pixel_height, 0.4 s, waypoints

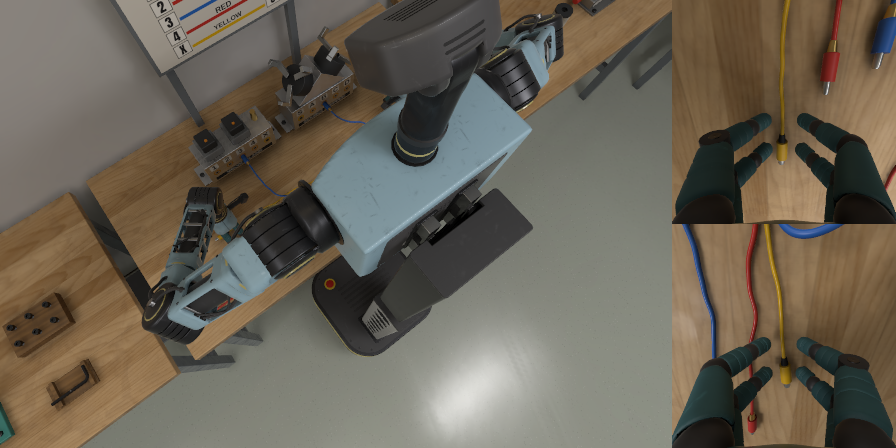R 193 1118 721, 0 100 0, -67 0 74, 26, tips 19 -21 131, 19 21 131, -19 21 131, -19 -21 132. L -311 1120 344, 0 100 0, 61 0 -79, 26, tips 19 21 131, 19 -21 131, -19 -21 131, -19 21 131. Base. Camera 1147, -1 95 30, 100 1 0

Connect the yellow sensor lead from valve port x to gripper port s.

R400114011500496500499t500500500i500500500m500500500r500500500 L228230011500499500499t500501500i500499500m500500500r500500500 B500500500
